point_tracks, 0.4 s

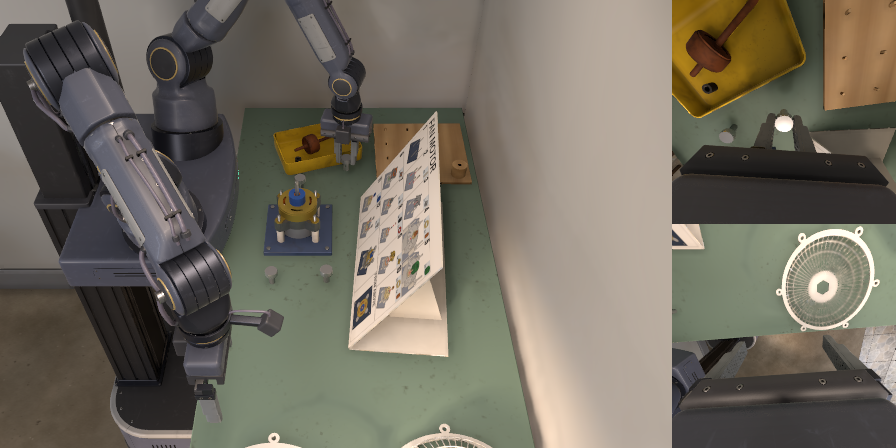R -168 219 937, 0 69 73, 0 73 -69, 110. L 24 -157 1546, 0 69 72, 97 16 -16, 24. Base. Camera 1086, 0 -69 -73
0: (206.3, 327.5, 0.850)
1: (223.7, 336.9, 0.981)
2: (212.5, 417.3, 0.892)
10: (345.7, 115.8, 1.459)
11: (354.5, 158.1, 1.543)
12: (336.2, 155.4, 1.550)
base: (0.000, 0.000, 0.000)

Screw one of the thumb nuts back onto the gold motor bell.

0: (205.9, 328.1, 0.849)
1: (223.4, 337.5, 0.981)
2: (212.1, 418.0, 0.892)
10: (327.8, 116.2, 1.368)
11: (332.8, 158.5, 1.457)
12: (324.4, 160.7, 1.452)
